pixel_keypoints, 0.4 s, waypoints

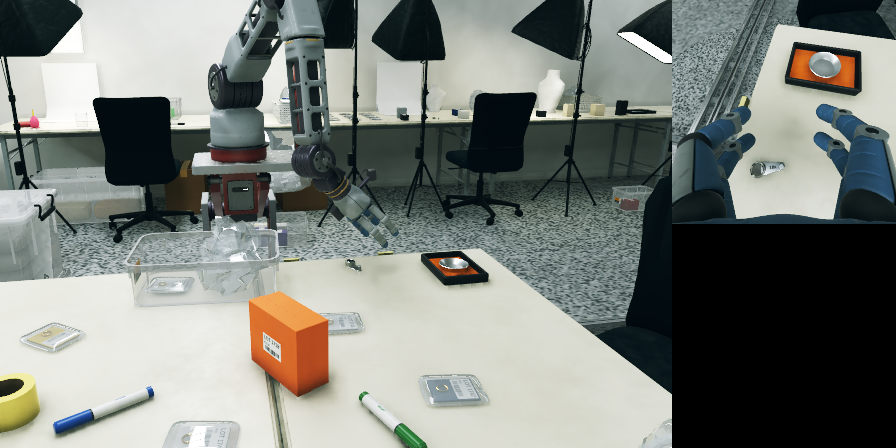R 104 18 1326, 61 62 49, 42 27 -86, 73, tips 18 -44 146, 18 44 147, -18 44 147, -18 -44 147. Camera 512, 0 -95 -30

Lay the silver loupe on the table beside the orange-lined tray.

R488484504506519511529536512t500500500i500500500m500501500r500500500
